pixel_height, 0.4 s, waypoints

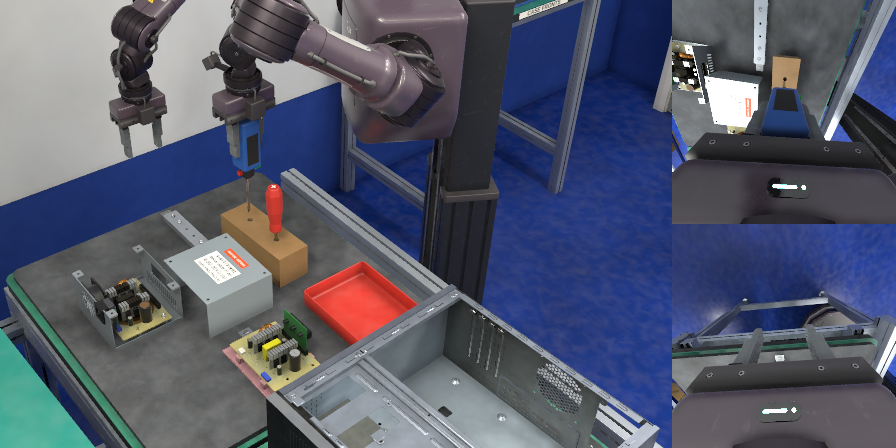R -400 1081 1681, 0 100 0, 79 0 62, 61. L -153 936 1463, 0 100 -1, 75 1 66, 42. Base. Camera 1183, 1 61 79, 100 -2 0

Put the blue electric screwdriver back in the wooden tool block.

R142145102 L245151232500500500490 B500500500
